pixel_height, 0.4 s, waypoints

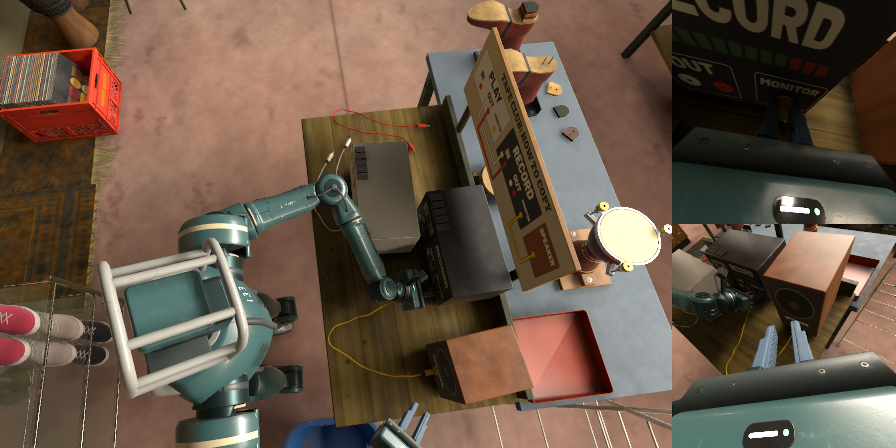R 185 940 -98, 54 56 63, 76 0 -65, 21. L 293 1159 215, 80 60 11, 14 0 -99, 13. Base. Camera 1215, 0 94 35, 100 0 0

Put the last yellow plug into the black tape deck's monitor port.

R419412272500500500500 L434289057500501497487 B500500500
